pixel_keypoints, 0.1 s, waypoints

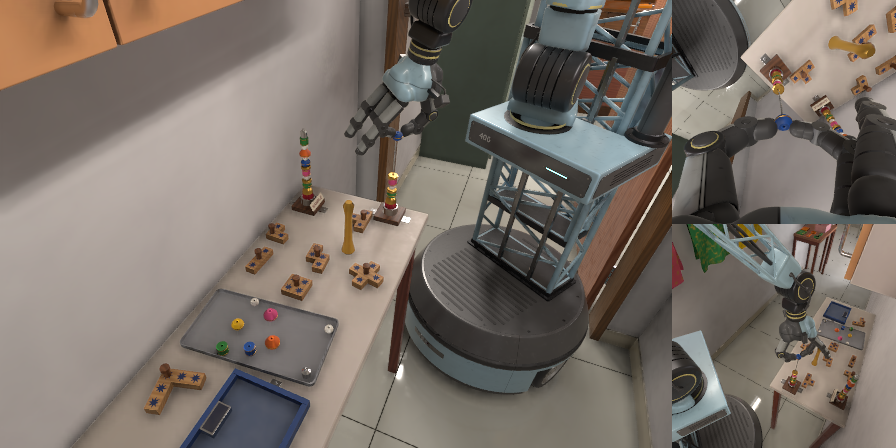R 134 -197 928, -17 68 72, -91 17 -37, 14, tips 0 -20 158, 30 100 174, 0 17 160, -30 99 175. Base. Camera 1357, -1 -77 -63

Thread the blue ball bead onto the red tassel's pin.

R575294504563367501555368506t500503498i500500500m500494497r500500500 B500500499
